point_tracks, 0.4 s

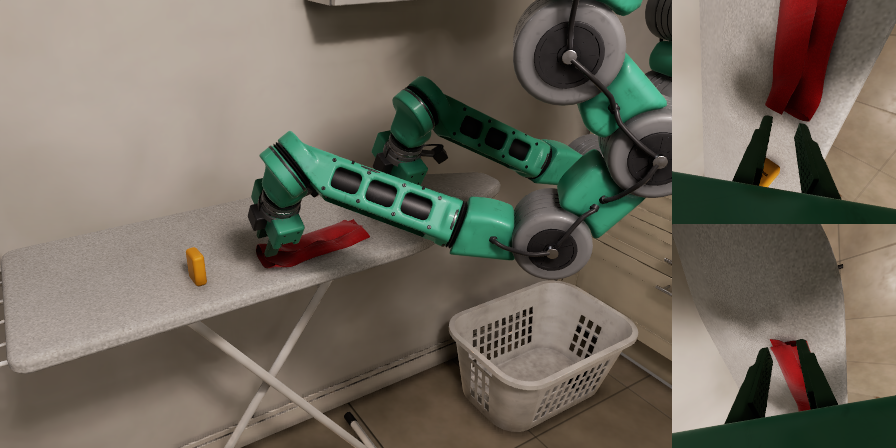R 94 -49 1138, -21 62 76, 45 75 -49, 32. L -127 38 1035, -26 52 81, 41 82 -40, 30. Base. Camera 1453, 0 -88 -47
0: (399.0, 156.5, 1.047)
1: (375.2, 189.5, 1.151)
2: (387.9, 208.2, 1.125)
10: (276.9, 208.3, 0.938)
11: (270.4, 255.3, 1.025)
12: (260.7, 232.6, 1.045)
base: (0.000, 0.000, 0.000)

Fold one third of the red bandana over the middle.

0: (397.7, 157.1, 1.048)
1: (374.4, 189.7, 1.152)
2: (386.5, 208.6, 1.127)
10: (279.9, 209.2, 0.937)
11: (272.2, 254.6, 1.027)
12: (262.7, 231.4, 1.045)
